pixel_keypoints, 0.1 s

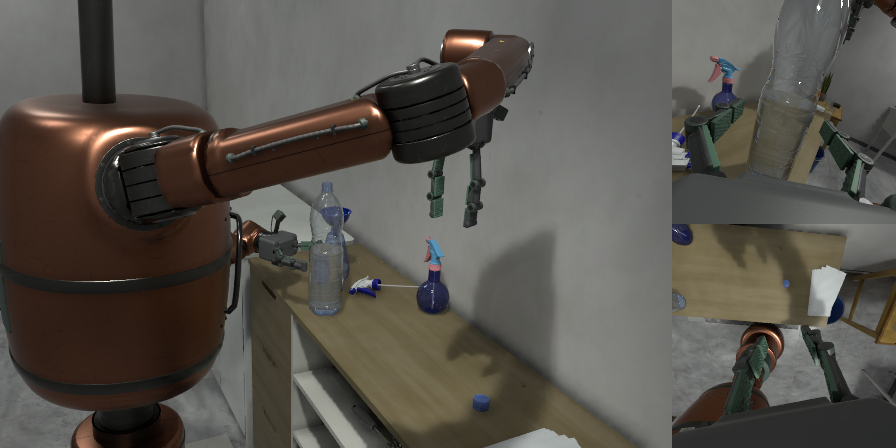R 205 -24 1172, -2 95 31, 69 24 -68, 60. L -36 89 1713, 79 20 -58, -62 23 -75, 125. Camera 755, 2 -95 -31

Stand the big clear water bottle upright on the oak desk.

R621377500 L435520515452545518485526514
